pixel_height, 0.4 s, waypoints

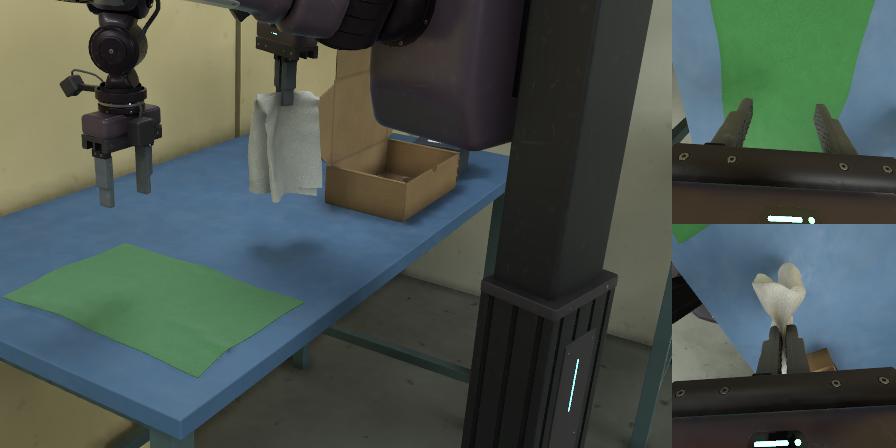R -70 300 1318, -1 100 1, -63 -1 78, 5. L -284 399 1096, 0 100 0, 50 0 87, 64. Base. Camera 560, 2 37 93, 100 -5 0

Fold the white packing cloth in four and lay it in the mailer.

R325083275500530499502 L125190161 B500500500
